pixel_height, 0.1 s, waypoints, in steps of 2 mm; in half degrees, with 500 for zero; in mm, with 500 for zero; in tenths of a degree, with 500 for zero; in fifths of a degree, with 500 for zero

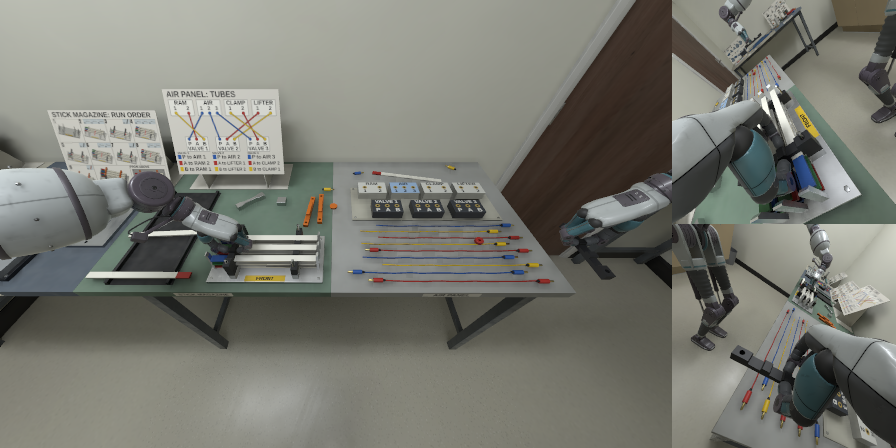R 613 461 349, 0 100 -1, -100 0 4, 4, tips 25 40 133, 27 74 134, 9 56 79. L -303 551 390, 3 100 7, -100 3 0, 10, tips 25 -36 133, 26 -80 135, 9 -54 87. Base. Head 0 48. Camera 1434, 0 74 67, 100 0 0

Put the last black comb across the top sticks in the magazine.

R571242487501501501496t501506498i501495498m500499501 L233249443500500500501t500501500i500498500m500499504 B500501500 E500500
